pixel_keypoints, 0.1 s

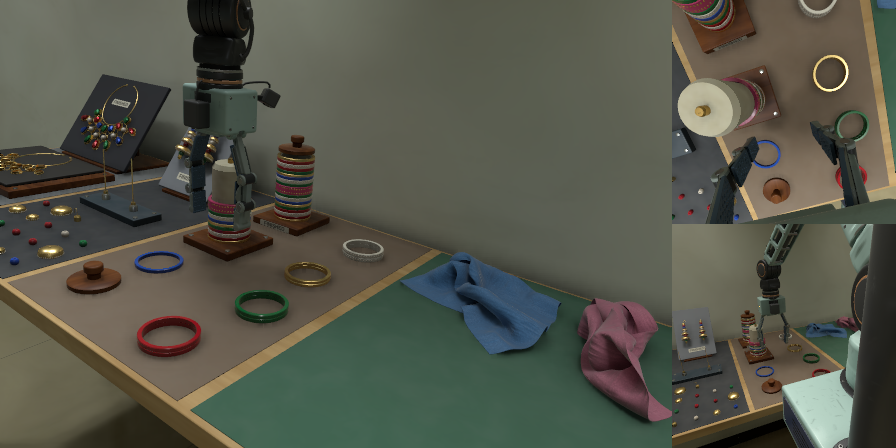R -178 -22 787, -8 94 34, 78 27 -56, 90. Base. Camera 355, 9 -94 -34

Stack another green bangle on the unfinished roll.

R398382449372489453422520449 B500500500
